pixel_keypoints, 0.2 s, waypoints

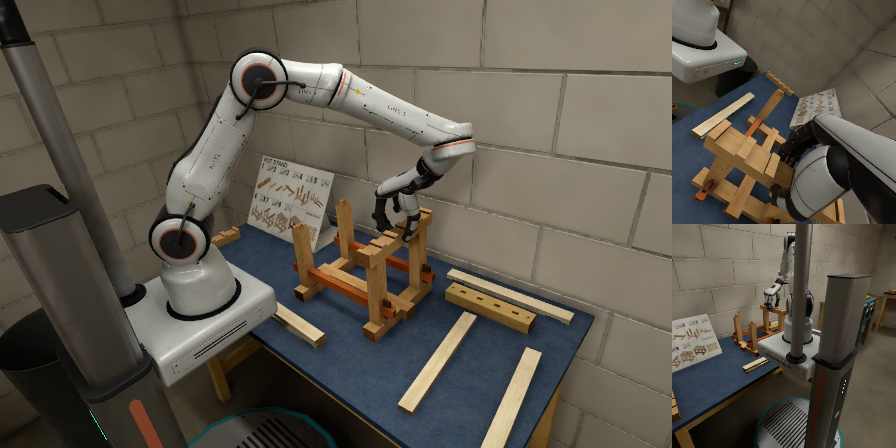R 159 22 1057, 10 87 49, -72 -28 64, 34, tips 21 40 176, 34 94 177, 9 95 177, -14 61 79, -31 60 72. Base. Camera 804, -10 -87 -47

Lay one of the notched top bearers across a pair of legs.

R559450501567516503553508498t500499500i500501500m500501500r499500500l501499500 B500500500
